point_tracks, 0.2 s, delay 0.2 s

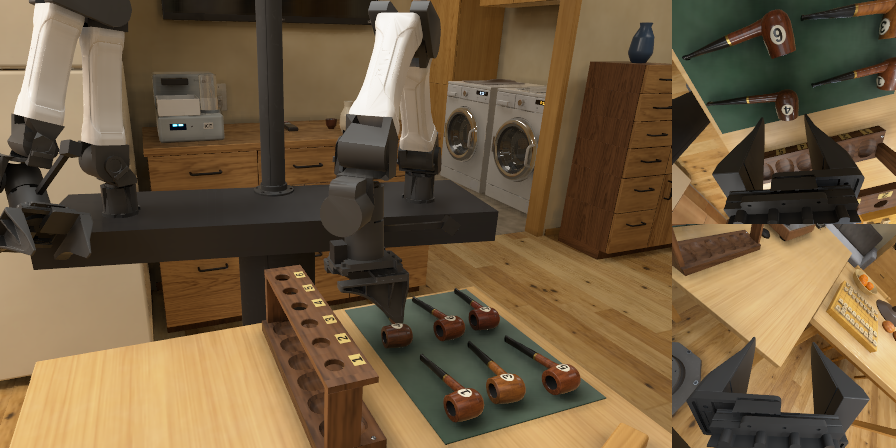R -401 36 733, 48 75 -45, -60 -10 -80, 75. L 86 129 769, 2 97 25, 24 23 -94, 54. Camera 447, 2 -94 -35
0: (41.4, 188.1, 0.787)
1: (91.4, 249.4, 0.771)
2: (23.8, 245.6, 0.695)
10: (391.8, 231.4, 0.740)
11: (400.2, 317.2, 0.734)
12: (383.3, 298.2, 0.804)

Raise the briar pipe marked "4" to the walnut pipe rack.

10: (392.1, 235.1, 0.739)
11: (400.5, 321.0, 0.733)
12: (383.4, 301.8, 0.803)
